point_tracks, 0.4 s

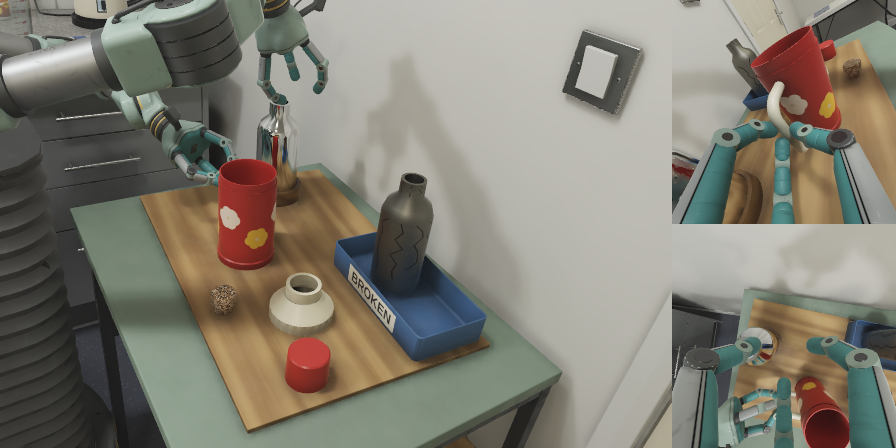R -69 -247 1026, 21 64 74, 19 71 -68, 59, tips 0 -38 147, 32 19 146, -33 19 147. L -198 -83 1041, 74 61 -29, -59 38 -71, 12, tips 0 15 146, 15 -8 145, -8 -7 145. Base. Camera 622, 11 -83 -54
0: (277.2, 24.3, 0.937)
1: (293.4, 72.8, 1.052)
2: (299.7, 97.1, 0.999)
3: (0.000, -0.038, 0.147)
4: (0.032, 0.019, 0.146)
5: (-0.033, 0.019, 0.147)
10: (182.1, 139.4, 1.075)
11: (219.3, 180.1, 1.029)
12: (232.3, 174.3, 1.052)
13: (0.000, 0.015, 0.146)
14: (0.015, -0.008, 0.145)
15: (-0.008, -0.007, 0.145)
base: (0.000, 0.000, 0.000)

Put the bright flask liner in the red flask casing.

0: (258.0, 23.5, 0.978)
1: (273.4, 69.0, 1.095)
2: (281.9, 92.6, 1.043)
10: (181.9, 139.2, 1.075)
11: (221.6, 178.8, 1.034)
12: (229.7, 175.2, 1.048)
13: (0.000, 0.001, 0.139)
14: (0.014, -0.001, 0.143)
15: (-0.009, 0.003, 0.142)
